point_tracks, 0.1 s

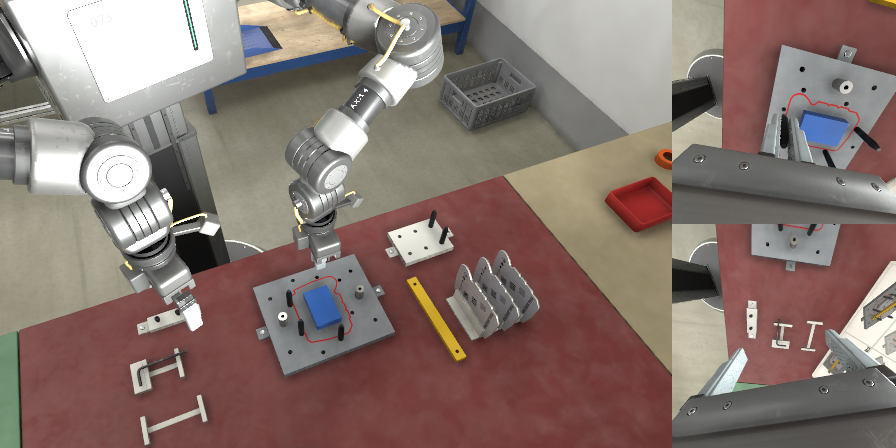R -254 112 771, -2 61 79, 68 59 -44, 110. L -36 72 998, -2 61 79, 39 74 -56, 11. Camera 911, 2 -61 -79
0: (151.3, 251.1, 0.676)
1: (150.4, 268.7, 0.799)
2: (195.3, 323.3, 0.742)
10: (316.6, 222.5, 0.903)
11: (320.1, 264.8, 0.990)
12: (314.4, 252.9, 1.007)

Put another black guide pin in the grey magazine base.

0: (152.6, 250.5, 0.676)
1: (151.4, 268.1, 0.799)
2: (196.4, 322.6, 0.743)
10: (315.4, 230.3, 0.921)
11: (317.8, 269.4, 1.010)
12: (314.2, 261.7, 1.021)
